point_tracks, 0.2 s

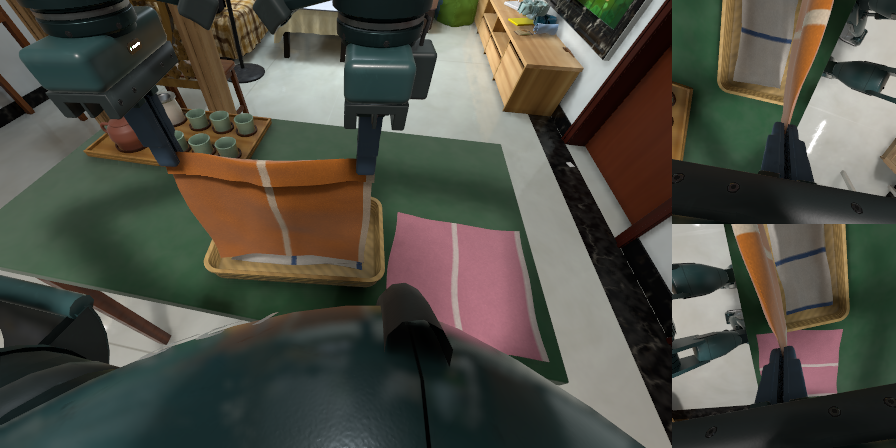R 33 -71 303, 1 62 78, 6 -78 62, 3. L -190 -82 310, 0 62 78, -6 78 -62, 3. Base. Head 12 52. Camera 456, 0 -62 -79
0: (377.4, 33.3, 0.209)
1: (365.1, 166.0, 0.296)
2: (365.0, 153.0, 0.310)
10: (93.9, 25.0, 0.216)
11: (162.6, 157.3, 0.303)
12: (171.4, 144.9, 0.317)
base: (0.000, 0.000, 0.000)
head: (0.210, 0.907)

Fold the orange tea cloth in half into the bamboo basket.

0: (376.0, 56.6, 0.224)
1: (364.5, 176.8, 0.311)
2: (364.5, 163.3, 0.325)
10: (107.8, 47.3, 0.229)
11: (169.5, 168.4, 0.316)
12: (178.2, 155.1, 0.331)
